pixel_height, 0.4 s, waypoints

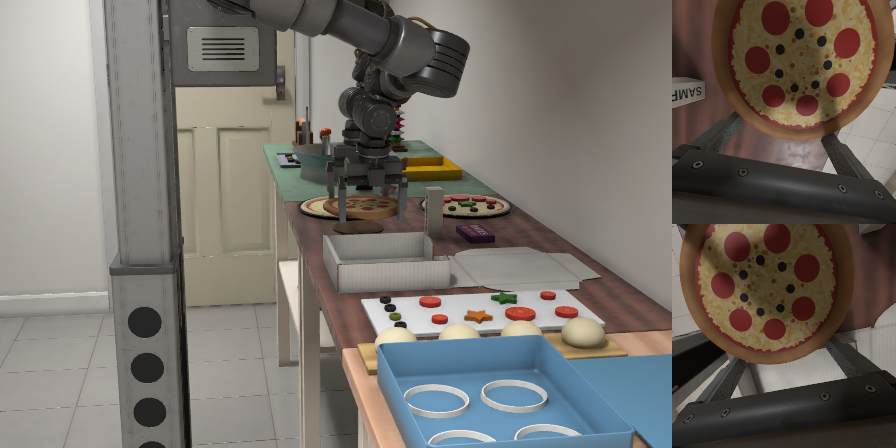R 73 447 1804, -1 99 11, 99 -1 15, 110. L 50 446 1963, 1 100 -6, -99 1 -15, 110. Base. Camera 539, 0 25 97, 100 0 0

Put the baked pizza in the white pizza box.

R381223093498500500500 L368206093499500500500 B500500500
